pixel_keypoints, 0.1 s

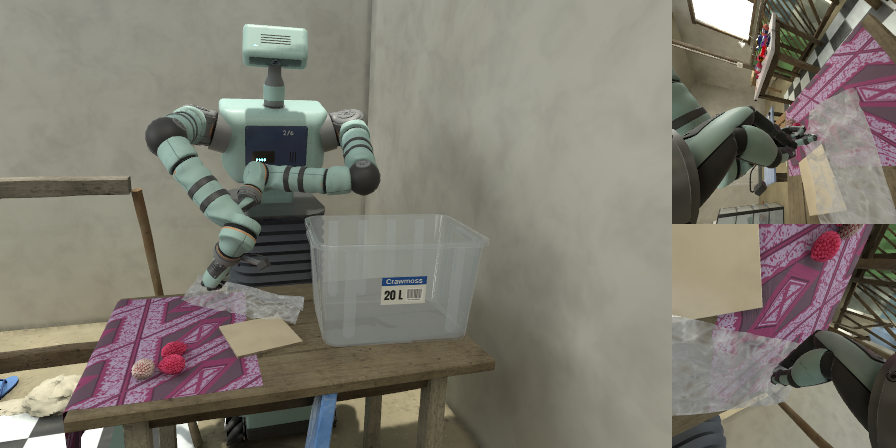R -284 149 1109, -8 36 93, -74 61 -30, 0, tips 11 34 105, 14 42 105, 6 38 53. L -254 44 1158, 19 97 -16, 70 -2 71, 0, tips 12 -37 103, 18 -43 106, 3 -42 105. Camera 1109, 2 -97 -24

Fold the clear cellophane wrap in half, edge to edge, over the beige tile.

R376570500388585500381593500t502516494i502487495m500500500 L393457500404524500397525500t501499500i500502500m500502499
